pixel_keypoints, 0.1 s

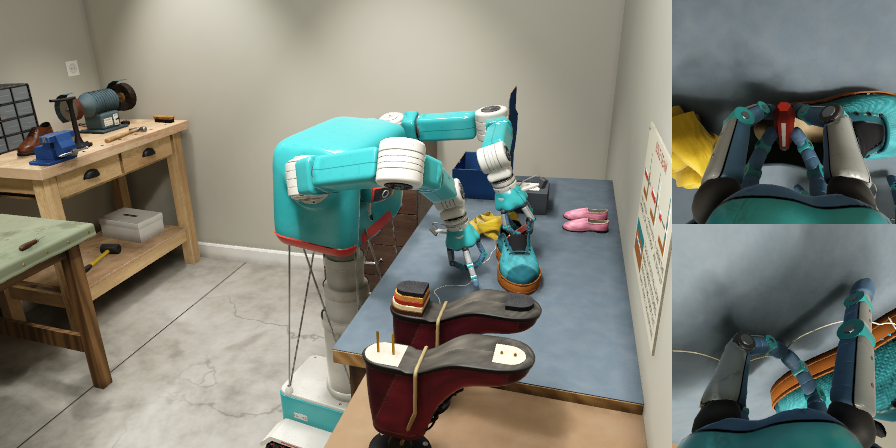R 348 115 1452, 35 87 33, 93 -30 -21, 0, tips 0 -4 111, 85 0 117, 0 5 111, -82 0 119. L 492 14 1492, 44 85 30, 46 7 -89, 26, tips 0 21 123, 18 0 124, 0 -18 122, -19 0 122. Base. Camera 668, -6 -93 -36

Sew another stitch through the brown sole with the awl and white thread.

R620510495636569493644564493t500503498i502500497m500496497r500500500 L668448500689508505680506496t500500500i496500499m500530479r530500480 B500500500
